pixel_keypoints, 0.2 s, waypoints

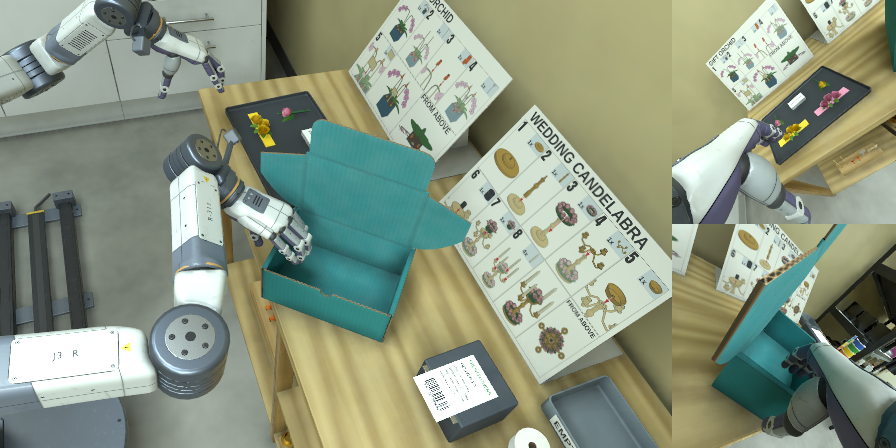R -100 36 1010, 13 68 72, 95 12 -28, 74, tips 15 2 125, 21 91 126, 4 91 126, -13 92 122, -27 92 108. L -295 -275 1139, -11 63 77, -93 20 -30, 96, tips 15 12 123, 21 -106 124, 4 -106 125, -13 -107 122, -28 -104 102. Base. Camera 1718, 11 -63 -77

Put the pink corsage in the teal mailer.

R430446484421514485469523485t500500500i500500500m500500500r500500500l500501499 L350221500
